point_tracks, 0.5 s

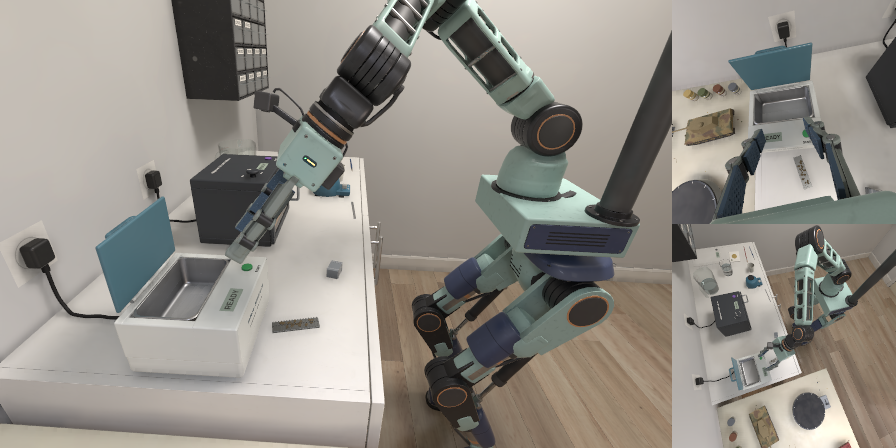R -130 15 490, -63 72 30, -9 -44 89, 68. Camera 422, 3 -89 -45
0: (293.6, 169.1, 0.454)
1: (239.5, 248.7, 0.450)
2: (248.6, 219.8, 0.529)

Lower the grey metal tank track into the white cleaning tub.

0: (354.2, 224.6, 0.513)
1: (306.2, 294.8, 0.505)
2: (301.1, 264.4, 0.577)
